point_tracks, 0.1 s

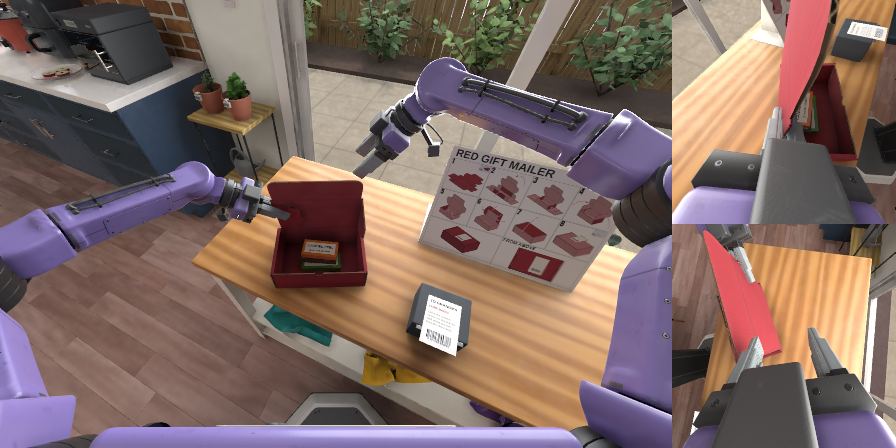R 60 -147 577, -57 41 71, 13 -81 57, 66. L -134 -30 645, 84 29 47, -5 89 -46, 8. Base. Head 0 50. Camera 645, 0 -64 -77
0: (399.6, 123.9, 0.491)
1: (359.5, 172.6, 0.552)
2: (362.0, 148.1, 0.601)
10: (236.4, 195.9, 0.589)
11: (282.7, 216.2, 0.638)
12: (284.2, 207.0, 0.651)
base: (0.000, 0.000, 0.000)
head: (0.001, 0.874)

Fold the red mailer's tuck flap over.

0: (362.1, 123.5, 0.491)
1: (327.0, 173.2, 0.551)
2: (330.9, 148.5, 0.600)
10: (236.8, 196.2, 0.590)
11: (283.1, 215.8, 0.640)
12: (284.4, 207.8, 0.651)
head: (0.003, 0.873)
